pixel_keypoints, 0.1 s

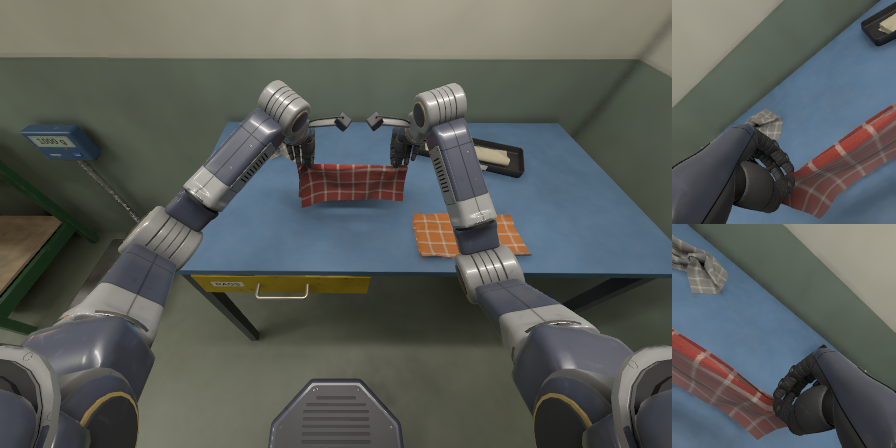R 157 -159 663, 0 61 80, 0 -80 61, 0, tips 16 43 123, 21 56 125, 4 55 125, -13 51 122, -28 53 110. L -71 -158 663, 0 61 79, -1 79 -61, 0, tips 16 -44 122, 21 -58 125, 4 -56 124, -13 -53 122, -27 -56 109. Base. Head 0 52. Camera 1463, 0 -61 -79

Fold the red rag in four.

R576339492565408492564400493t501511496i500492497m500496498r500500500l500500500 L473340491477409491477402492t501492497i499508497m500501500r500500500l500500500 B500500500
